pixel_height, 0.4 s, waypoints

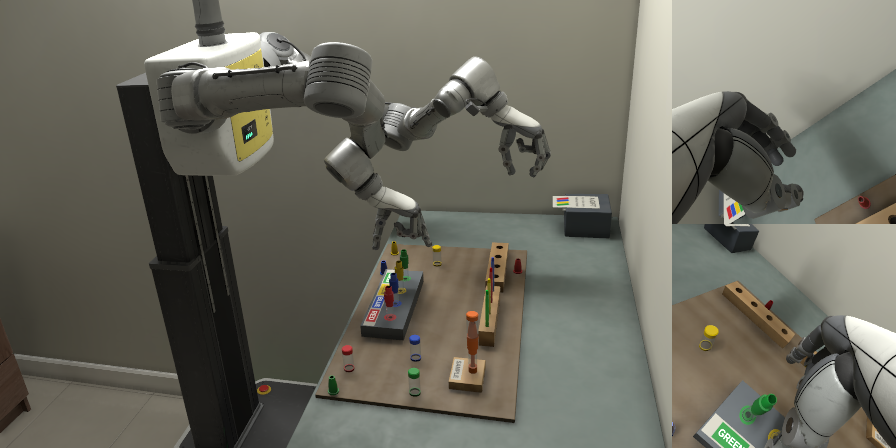R 87 658 1297, 0 100 1, 99 0 -11, 71, tips 9 -9 133, 17 108 135, 7 46 83, -11 44 71. L 370 536 1366, 0 100 0, -96 0 28, 30, tips 15 -28 134, 26 -73 135, 7 -74 135, -11 -44 71. Camera 793, -4 42 91, 100 10 0

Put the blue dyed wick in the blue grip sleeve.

R406241136500500500485t502513501i500492500m500501498r500500500 L522168257500500500499t500499500i500501500m500501500r500500499
